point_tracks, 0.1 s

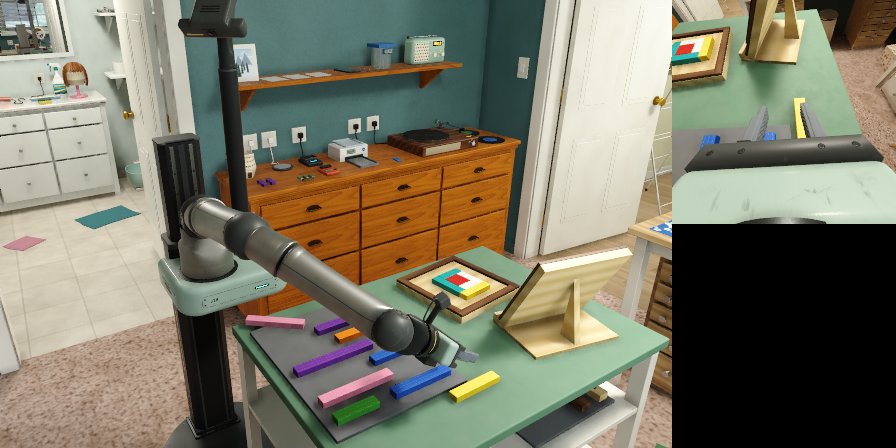R 265 264 1138, 72 31 62, 54 32 -78, 46. Base. Camera 783, -2 -92 -40
0: (426.0, 339.2, 1.064)
1: (450.3, 341.4, 1.164)
2: (472.9, 357.3, 1.113)
base: (0.000, 0.000, 0.000)

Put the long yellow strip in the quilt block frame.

0: (427.8, 354.6, 1.041)
1: (452.9, 355.2, 1.141)
2: (475.9, 372.3, 1.089)
